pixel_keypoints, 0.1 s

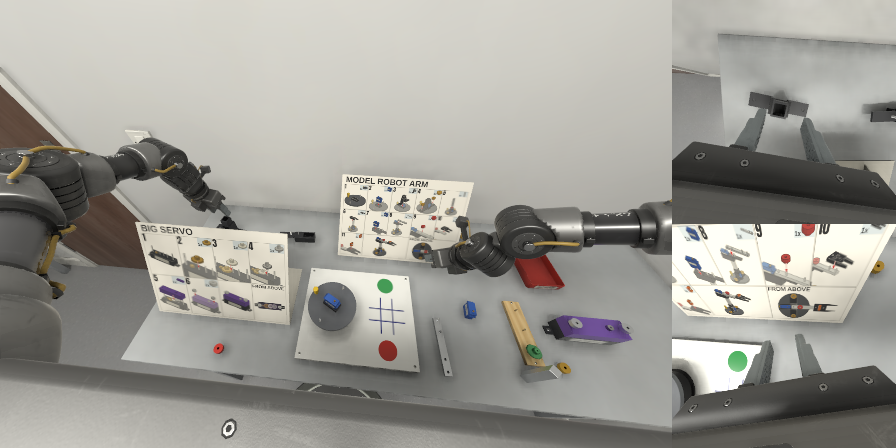R 298 100 675, -9 17 98, 99 -13 11, 32. L -424 -47 820, 7 43 90, 96 22 -18, 49. Base. Head 5 50. Camera 727, 0 -64 -77

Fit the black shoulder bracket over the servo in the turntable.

R622546500 L367459522394488520378482520
